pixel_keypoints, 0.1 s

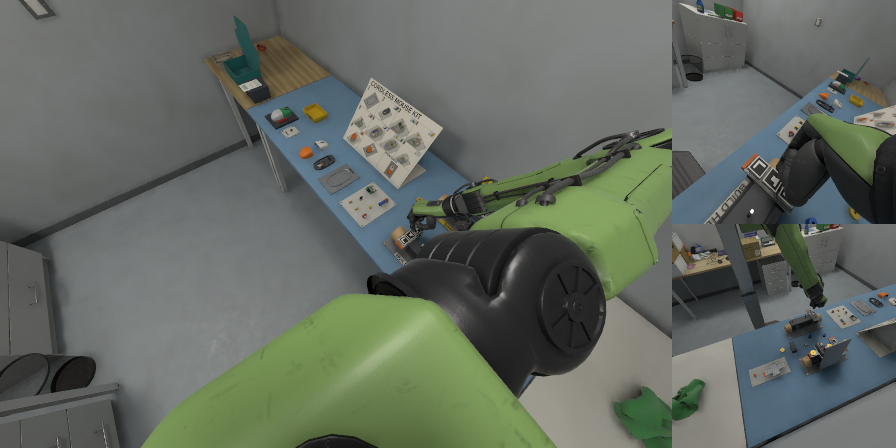R 267 16 765, -9 64 76, -79 -51 34, 0, tips 22 45 82, 17 48 124, 6 43 75, -10 40 66. Base. Camera 838, 0 -48 -88

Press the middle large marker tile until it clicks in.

R591468499t500500499i500500500m500500500r500500501 B500500526
